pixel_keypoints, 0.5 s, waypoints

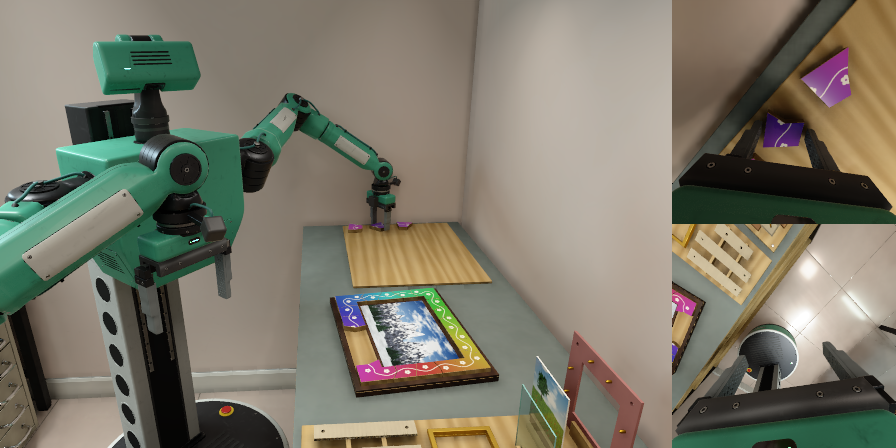R -208 118 688, 1 94 34, -60 28 -75, 110. L 163 1 1759, 1 94 35, 58 28 -77, 63. Base. Camera 638, -1 -94 -35

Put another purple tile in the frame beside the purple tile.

R345505498390595499316650500 L544450499548501504538494494 B500500500
